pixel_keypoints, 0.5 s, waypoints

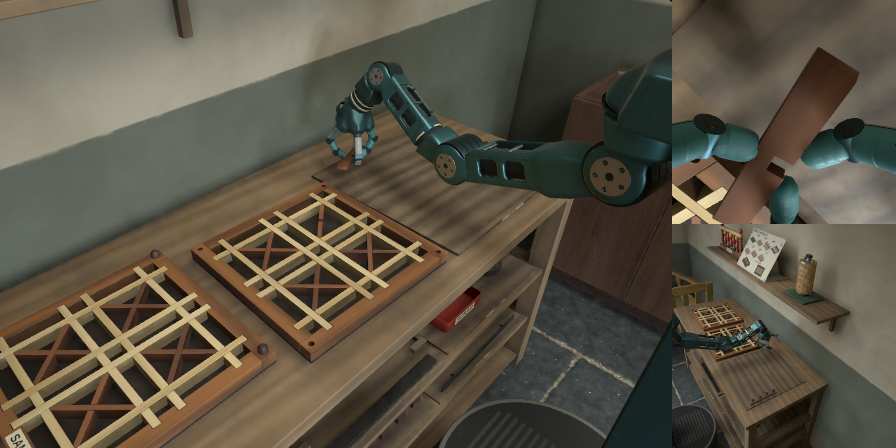R 46 -161 1335, 0 81 59, 93 22 -31, 27, tips 0 -26 136, 17 10 134, -17 10 134. Base. Camera 745, 0 -80 -60

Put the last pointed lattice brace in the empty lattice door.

R519259435511331437524334440t500509496i495497497m506497496 B500500500
